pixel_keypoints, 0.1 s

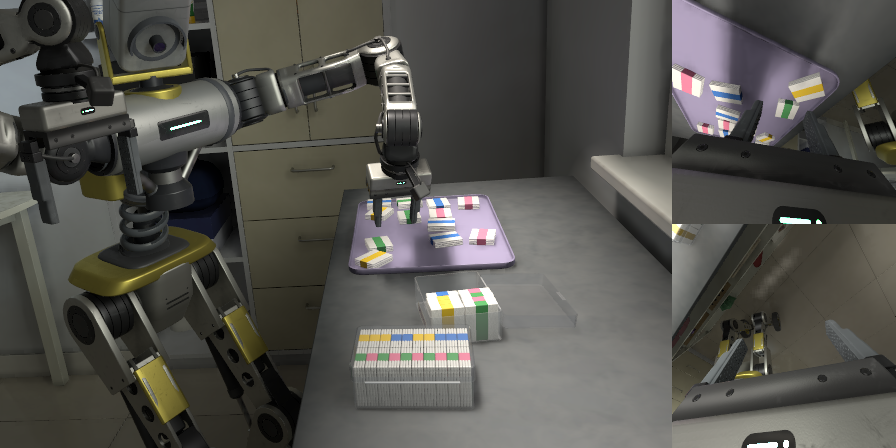R -293 -31 805, 8 94 33, -57 31 -76, 110. L 114 -13 1272, 1 72 69, -99 10 -9, 58. Base. Camera 518, -8 -94 -33

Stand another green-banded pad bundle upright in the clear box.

R238312500 L554432519531496527570489528 B500500500
